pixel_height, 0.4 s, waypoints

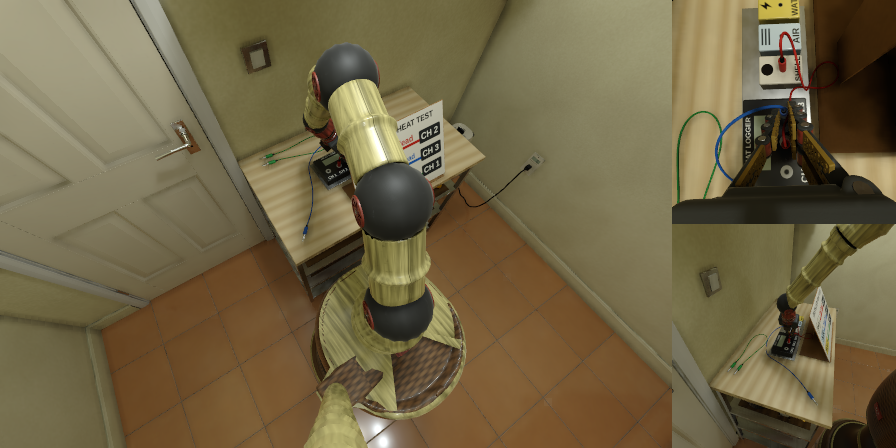R 47 875 748, 39 89 24, 54 -1 -84, 12. Base. Camera 957, 0 89 45, 100 0 0

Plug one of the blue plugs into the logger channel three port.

R347154082499499501488 B500500500
